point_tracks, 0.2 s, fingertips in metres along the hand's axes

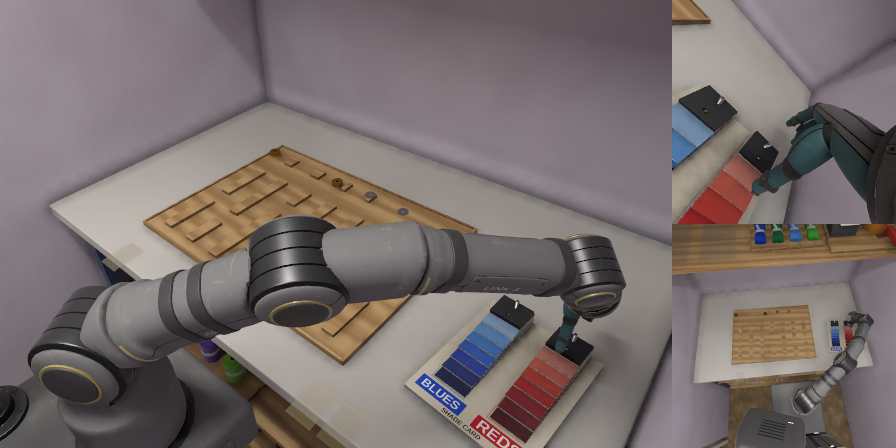R 346 146 712, 5 80 60, 72 -45 53, 61, tips 12 -10 103, 12 89 104, 5 37 62. Base. Camera 651, -4 -79 -62
0: (599.1, 262.5, 0.639)
1: (562.8, 341.3, 0.690)
2: (589.1, 309.8, 0.733)
3 thumb: (0.012, -0.010, 0.103)
4 index: (0.012, 0.089, 0.104)
5 middle: (0.005, 0.037, 0.062)
base: (0.000, 0.000, 0.000)

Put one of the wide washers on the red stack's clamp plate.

0: (595.3, 259.7, 0.643)
1: (561.1, 336.4, 0.697)
2: (584.5, 308.7, 0.735)
3 thumb: (0.012, -0.002, 0.102)
4 index: (0.012, 0.084, 0.105)
